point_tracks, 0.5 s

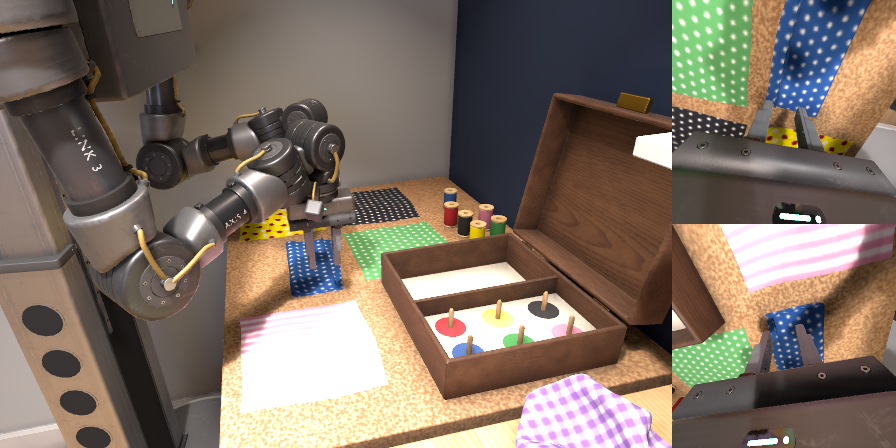R -21 62 796, 6 90 44, -98 14 -15, 33. L -43 -9 943, 8 92 38, -98 14 -14, 33. Camera 461, -6 -90 -44
0: (318.0, 195.3, 0.743)
1: (338.0, 255.5, 0.800)
2: (308.6, 260.0, 0.792)
10: (308.8, 162.9, 0.898)
11: (302.1, 220.3, 0.939)
12: (326.8, 216.8, 0.947)

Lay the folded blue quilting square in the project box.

0: (282.0, 203.6, 0.737)
1: (304.6, 263.7, 0.794)
2: (274.7, 268.3, 0.786)
10: (278.5, 169.8, 0.892)
11: (273.1, 227.2, 0.933)
12: (298.2, 223.6, 0.941)
